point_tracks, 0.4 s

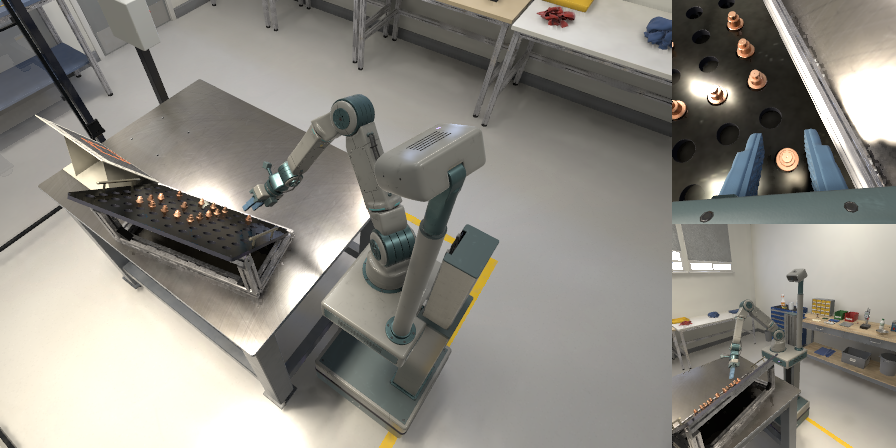R -310 -61 1491, -71 48 52, 56 -7 83, 35. Base. Camera 1284, -1 -59 -81
0: (270.3, 188.9, 1.428)
1: (244.0, 206.4, 1.468)
2: (255.0, 205.8, 1.513)
base: (0.000, 0.000, 0.000)

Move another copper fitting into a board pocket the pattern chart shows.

0: (271.1, 191.3, 1.430)
1: (244.8, 208.8, 1.469)
2: (255.8, 208.1, 1.515)
